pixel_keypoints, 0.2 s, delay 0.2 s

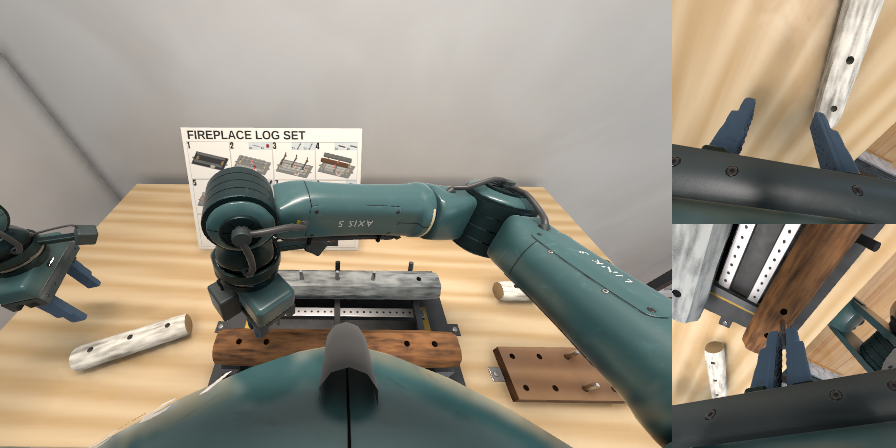R -113 145 365, -12 76 63, 70 52 -49, 6. L -464 136 460, 0 69 72, 27 70 -66, 58. Base. Head 2 46. Camera 527, 0 -70 -72

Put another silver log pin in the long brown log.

R421593589423656563430671573 B500500500
